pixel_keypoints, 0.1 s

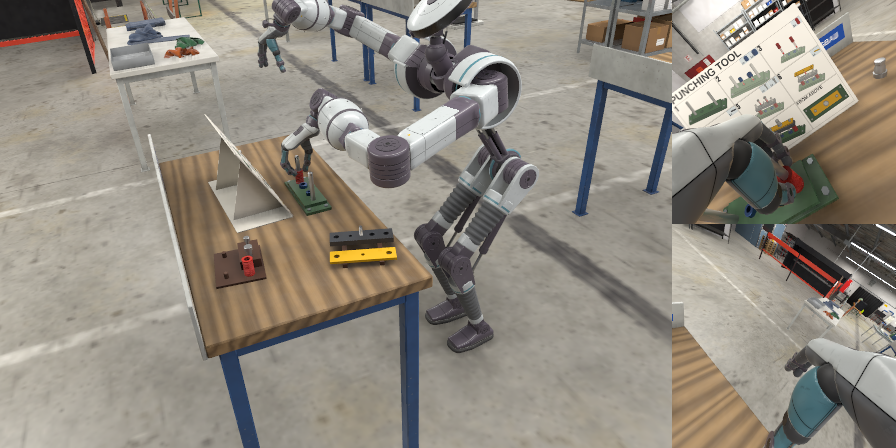R -255 -635 2164, 8 86 51, -64 -35 69, 119, tips 21 -14 152, 30 130 154, 6 130 155. L -133 -197 1917, 8 85 52, 93 -25 27, 24, tips 21 -35 153, 34 -79 155, 9 -79 154. Base. Camera 894, -8 -85 -52

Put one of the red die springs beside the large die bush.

R432217500t500500500i500500500m500500500 L458368499469413500455418499t500501500i500500500m500499500 B500500500
